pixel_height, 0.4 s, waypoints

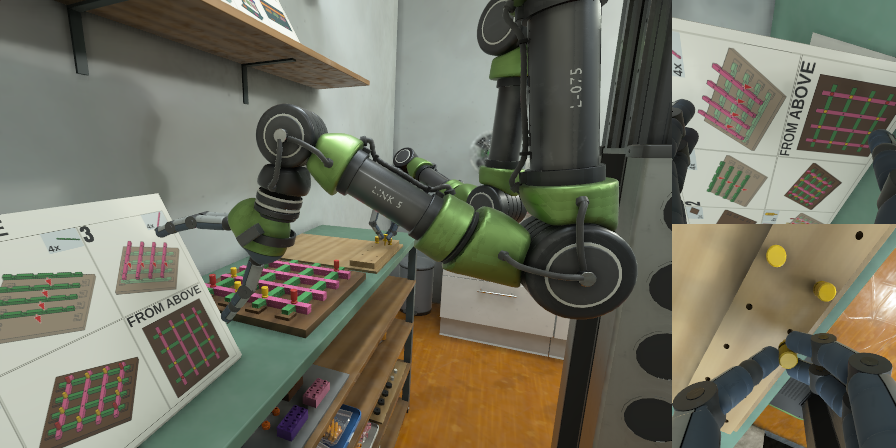R 156 265 1089, 0 100 0, 97 0 25, 3, tips 0 -11 146, 12 10 147, -12 8 147. L -193 170 478, -81 56 17, 55 83 -12, 126, tips 0 75 145, 12 -74 147, -12 -74 147. Base. Camera 336, 0 21 98, 100 0 0

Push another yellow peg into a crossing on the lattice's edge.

R371234091500493498497t500508497i500494498m500494498 L199270167 B500500500
